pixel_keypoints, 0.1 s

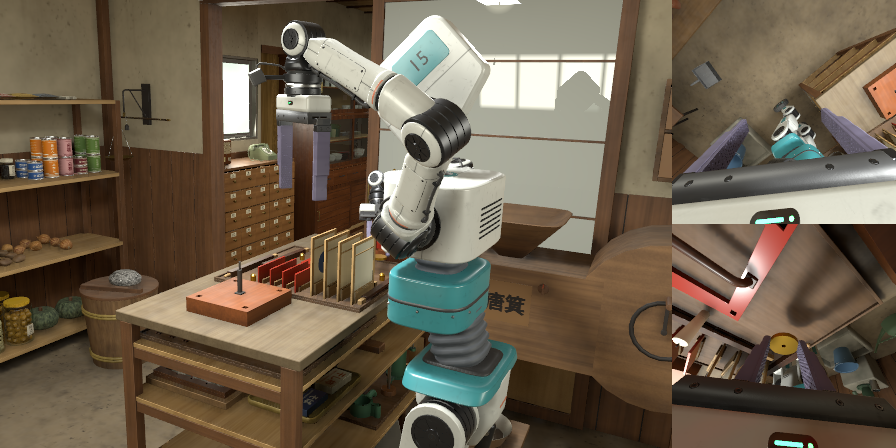R 144 97 1969, -2 96 -29, 100 2 3, 47. L -63 -67 1076, -3 97 22, -50 -21 84, 128. Base. Camera 604, 3 -98 -22

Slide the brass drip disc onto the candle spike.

R532470491524521492540521491 L466345500
